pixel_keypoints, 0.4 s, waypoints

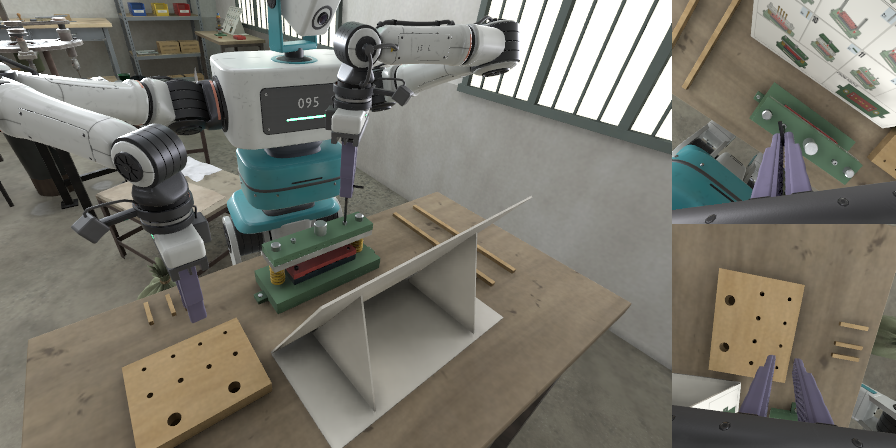R -228 131 547, -5 82 57, -59 -49 65, 25. L 22 -70 684, -4 82 58, -20 56 -80, 4. Base. Camera 539, 4 -82 -58

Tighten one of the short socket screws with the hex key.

R341534500 L514361502506448511514446492 B500500500
